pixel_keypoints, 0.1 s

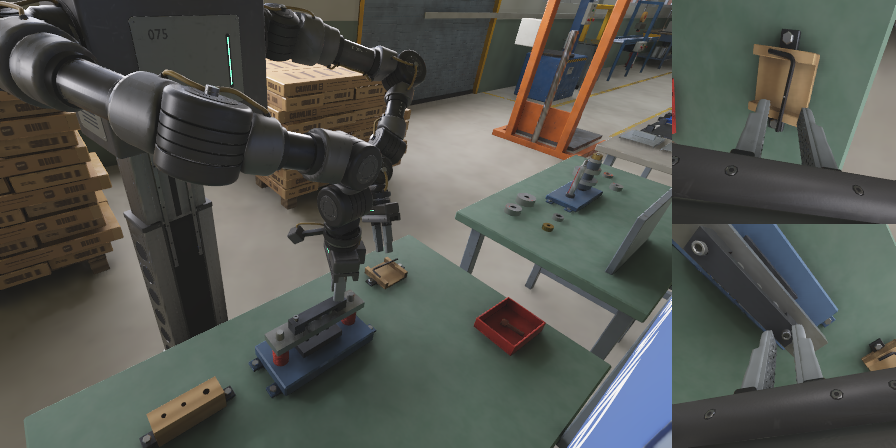R 3 135 752, -6 83 55, -19 -55 81, 18. L 131 65 1013, 12 99 8, -52 -1 85, 30. Base. Camera 670, 6 -83 -55

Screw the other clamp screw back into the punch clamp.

R490533469494612478482597467 L542469500 B500500500
